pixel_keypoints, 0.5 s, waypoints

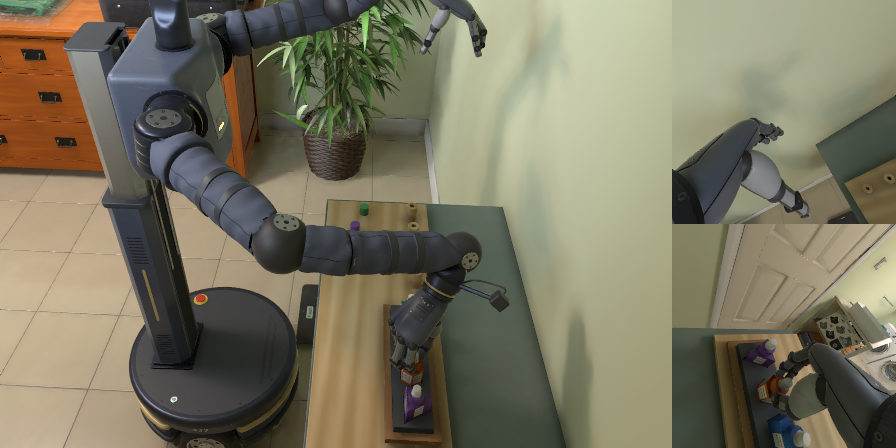R 145 248 1050, -1 75 66, -74 44 -51, 20, tips 16 30 124, 24 64 125, 6 65 125, -10 43 56, -22 42 51. L 249 -377 1237, -2 75 66, -100 -3 1, 96, tips 15 12 123, 21 -106 124, 4 -106 125, -13 -107 122, -28 -104 102. Base. Camera 985, 2 -75 -66

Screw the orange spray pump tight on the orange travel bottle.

R586637500587692499568708500t500496500i500504500m500504500r500500500l501499500 L622156500 B500500500
